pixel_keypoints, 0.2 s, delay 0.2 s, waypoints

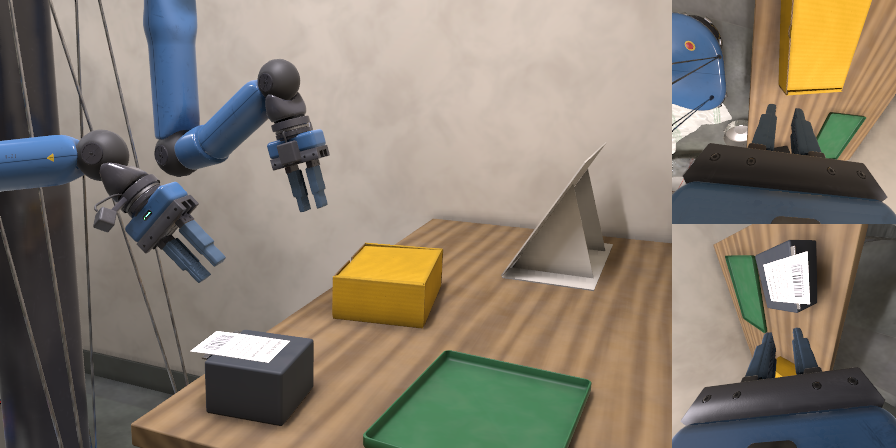R -187 59 1005, 70 72 -5, -66 66 35, 27. L -43 -39 1244, 26 96 10, 88 -19 -43, 24. Base. Camera 454, 1 -97 -23

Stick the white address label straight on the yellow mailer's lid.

R316471501382544501363575500 L458370501486462500465470500 B507451479
